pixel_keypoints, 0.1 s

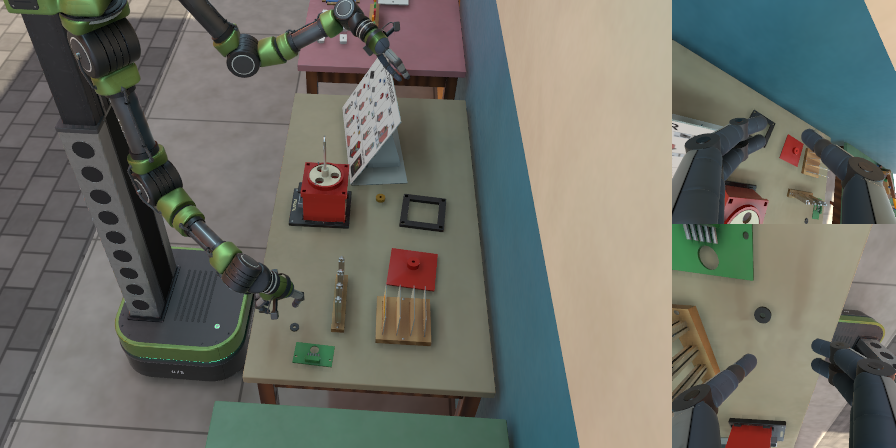R -149 219 1776, 3 48 88, -100 9 -1, 59, tips 0 -39 145, 12 38 147, -12 37 146. L 193 -434 1900, 65 72 26, 15 22 -96, 38, tips 0 28 146, 12 -27 146, -12 -27 146. Base. Camera 1538, 0 -68 -74

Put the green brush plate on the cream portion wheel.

R439593500457617500431621500t500501500i500500500m500500500 L539227500568275497562275502t500500500i500500500m500500500 B513449501
